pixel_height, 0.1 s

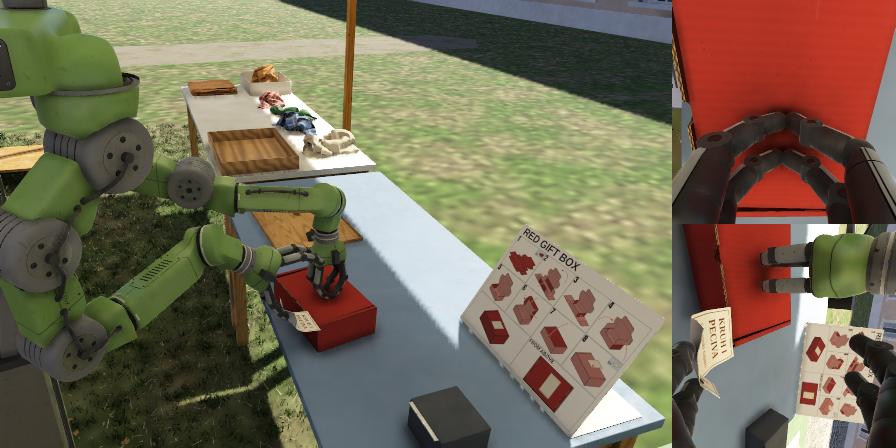R -59 647 1005, 70 57 42, 49 -82 30, 126, tips 18 -81 142, 18 64 147, -18 64 147, -18 -81 142. L 3 755 1138, 4 100 2, 85 -4 52, 0, tips 19 7 146, 18 -6 146, -18 -8 146, -18 5 146. Base. Camera 848, 1 45 90, 100 -3 0

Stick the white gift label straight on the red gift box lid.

R300281199500500500500t500498501i500510500m500510499r500489495 L327289091500500501501t500499500i500502499m500502500r500498499 B500500500
